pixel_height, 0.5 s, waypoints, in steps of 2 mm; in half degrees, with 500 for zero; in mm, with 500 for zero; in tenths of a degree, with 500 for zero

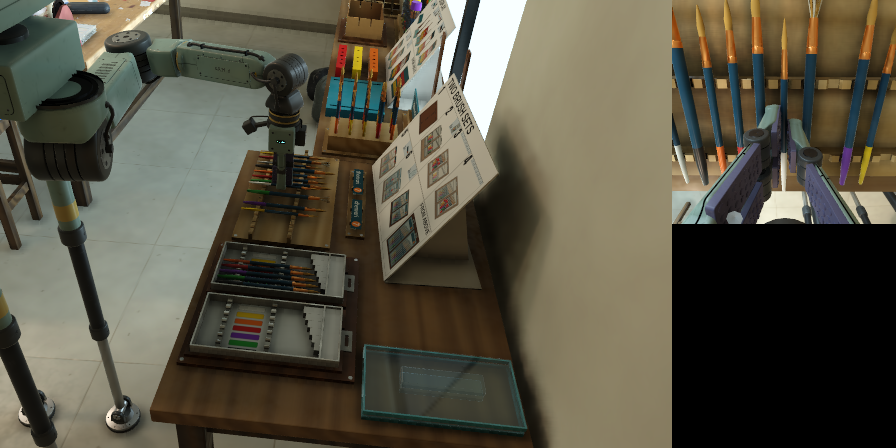R -56 670 1016, 0 100 0, -6 0 -100, 4. Base. Camera 1517, 6 61 79, 100 -10 0

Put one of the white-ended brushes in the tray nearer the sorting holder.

R276190434526500499496
